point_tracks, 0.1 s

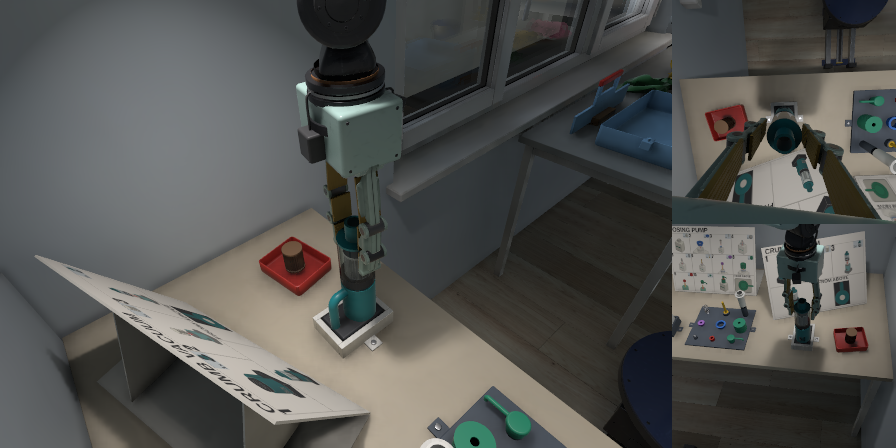R 30 30 616, 8 76 64, 46 54 -70, 69. Camera 608, -8 -76 -64
0: (350.4, 176.7, 0.539)
1: (340.8, 226.5, 0.647)
2: (369.7, 259.9, 0.585)

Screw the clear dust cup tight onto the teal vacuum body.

0: (350.4, 177.1, 0.538)
1: (333.0, 231.4, 0.640)
2: (377.8, 255.2, 0.591)
